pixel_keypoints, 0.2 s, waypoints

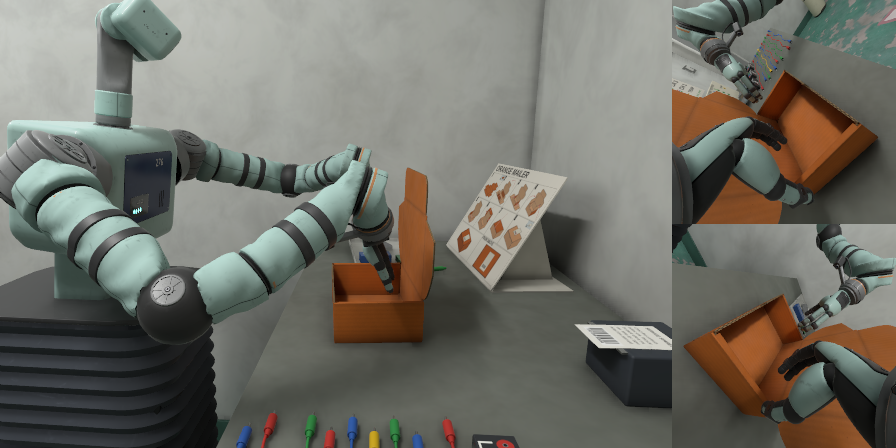R 88 98 776, 35 92 20, 2 -22 98, 39, tips 12 13 104, 17 65 105, 3 65 105. L 77 54 991, 20 94 29, -11 -27 96, 63, tips 13 -1 105, 18 -77 105, 3 -77 105. Base. Camera 368, 0 -98 -20

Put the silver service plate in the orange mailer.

R526487500551593497548574503t500500500i500500500m500500500 L525458500532527497538544503t500500500i500500500m500500500 B531521481
